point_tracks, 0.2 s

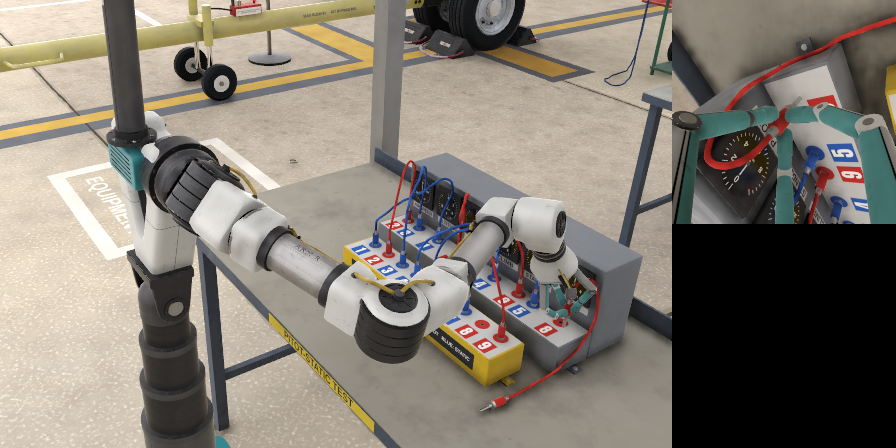R 465 170 1485, 38 60 71, -89 1 47, 11, tips 0 -12 199, 8 4 199, -12 8 199. Base. Camera 1020, 1 -87 -49
0: (556.0, 274.4, 1.400)
1: (573.7, 307.5, 1.478)
2: (558.0, 306.8, 1.493)
3: (0.000, -0.012, 0.199)
4: (0.008, 0.004, 0.199)
5: (-0.012, 0.008, 0.199)
base: (0.000, 0.000, 0.000)

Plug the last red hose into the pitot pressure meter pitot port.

0: (556.8, 270.9, 1.416)
1: (572.1, 303.6, 1.496)
2: (562.0, 303.2, 1.505)
3: (0.000, -0.007, 0.197)
4: (0.007, 0.004, 0.198)
5: (-0.006, 0.001, 0.196)
